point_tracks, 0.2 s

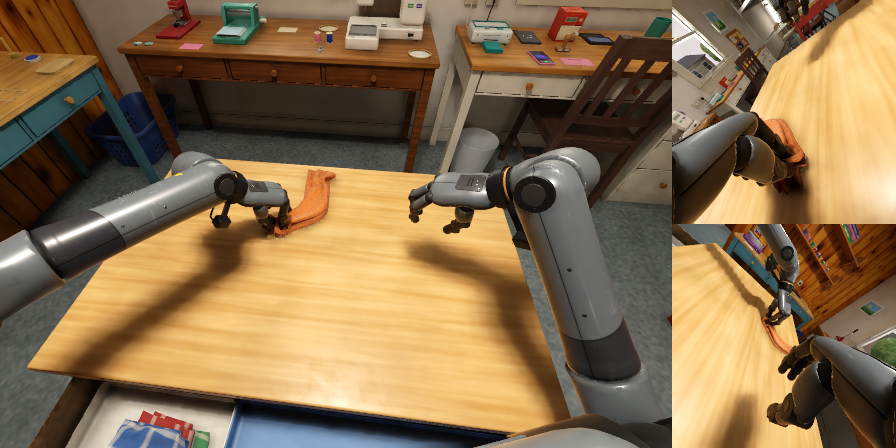R 184 -6 595, -7 46 88, -88 -45 16, 46, tips 16 16 124, 26 78 125, 6 78 125, -13 41 67. L -136 -1 724, 3 60 80, -89 39 -26, 0, tips 16 -38 125, 24 -53 126, 6 -52 125, -13 -40 62. Base. Head -12 49. Camera 678, 0 -66 -75
0: (458.7, 183.5, 0.489)
1: (448.2, 227.5, 0.590)
2: (416.1, 212.1, 0.600)
3: (0.016, 0.016, 0.124)
4: (0.026, 0.078, 0.125)
5: (0.006, 0.078, 0.125)
6: (-0.013, 0.041, 0.067)
10: (265.3, 186.8, 0.628)
11: (272.0, 224.3, 0.722)
12: (280.1, 220.9, 0.727)
13: (0.016, -0.038, 0.125)
14: (0.024, -0.053, 0.126)
15: (0.006, -0.052, 0.125)
16: (-0.013, -0.040, 0.062)
base: (0.000, 0.000, 0.000)
head: (-0.201, 0.852)

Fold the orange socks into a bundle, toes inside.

0: (458.2, 183.3, 0.490)
1: (448.1, 227.4, 0.590)
2: (415.8, 212.0, 0.601)
3: (0.017, 0.016, 0.123)
4: (0.026, 0.077, 0.125)
10: (265.1, 187.5, 0.630)
11: (271.6, 225.0, 0.723)
12: (279.7, 221.7, 0.728)
13: (0.020, -0.067, 0.113)
14: (0.023, -0.037, 0.119)
15: (0.006, -0.040, 0.119)
16: (-0.013, -0.040, 0.060)
